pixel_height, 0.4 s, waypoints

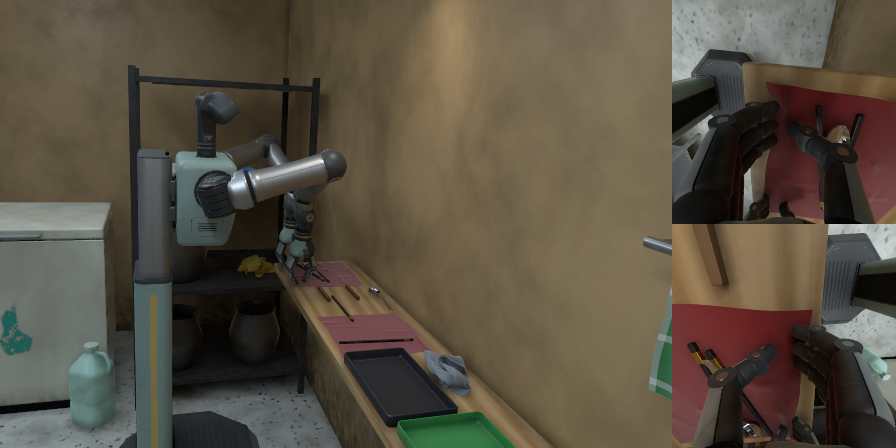R -91 672 1977, -4 100 -1, -95 -4 -31, 17, tips 0 -17 144, 23 18 147, 0 18 147, -23 18 147. L -143 674 2152, -2 100 -1, 95 3 30, 8, tips 0 12 143, 23 -14 146, 0 -14 146, -23 -14 146. Base. Camera 691, 1 23 97, 100 -6 0

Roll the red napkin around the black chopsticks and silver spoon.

R299277017500500500498t500501500i500498499m500498499r500498499 L288263016500500500492t500493498i500504499m500505499r500505499 B500500500
